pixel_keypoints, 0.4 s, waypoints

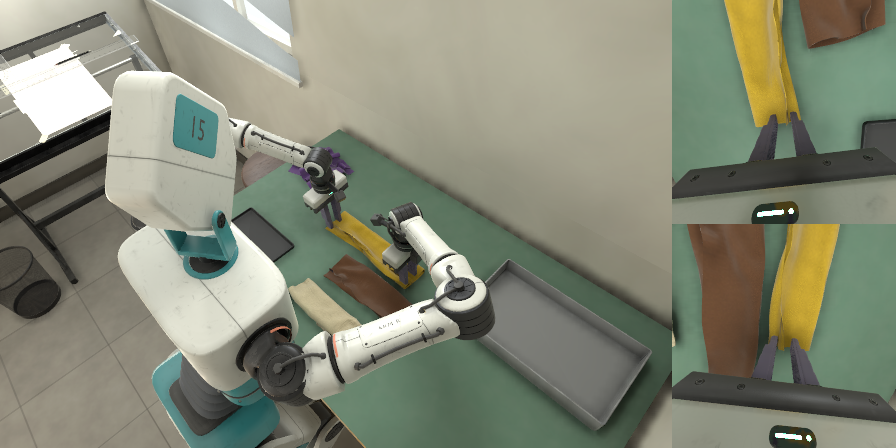R 196 138 1169, 16 58 80, 72 -62 31, 25. L -7 -10 1328, 15 58 80, -71 62 -32, 25. Base. Camera 1025, -7 -65 -76

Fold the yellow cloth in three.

R572537503564583498575568501 L492455503491501498501489501 B500500500
